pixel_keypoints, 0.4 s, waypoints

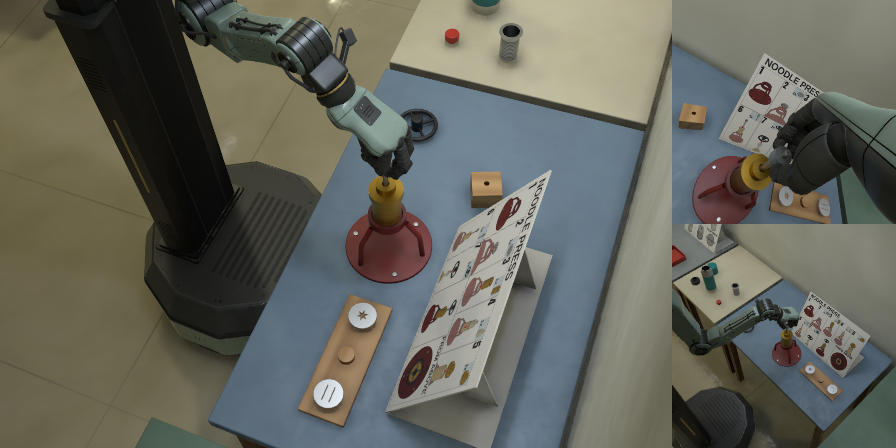R 82 -109 1382, 8 54 84, 82 44 -36, 17, tips 19 37 148, 31 75 150, 8 73 149, -13 49 72. Base. Camera 1388, -8 -54 -84

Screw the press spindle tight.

R545337501544397500549410501t504533487i497483494m499485493r500502496 B500500500
